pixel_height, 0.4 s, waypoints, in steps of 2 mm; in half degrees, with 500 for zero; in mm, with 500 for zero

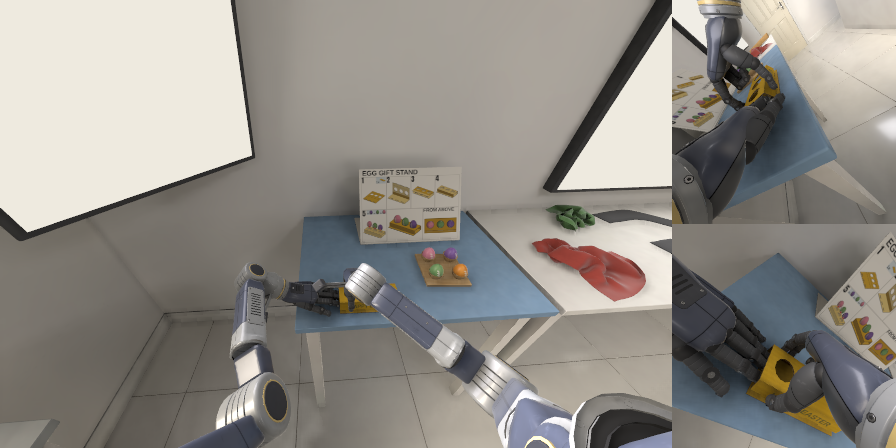R 43 591 429, 0 100 3, -4 -3 100, 71, tips 15 5 124, 24 91 125, 6 91 125, -10 41 66, -22 39 59. L -70 652 406, 24 97 4, -96 24 -11, 29, tips 56 -104 75, 26 -143 97, 5 -153 102, -17 -144 99, -39 -121 88. Camera 1437, 0 59 81, 100 0 0

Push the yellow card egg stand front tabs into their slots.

R349295423495500499486t501510501i500499500m500499500r500500500l500500500 L313315385500501495486t500500500i500499500m500519516r500498496l499498497
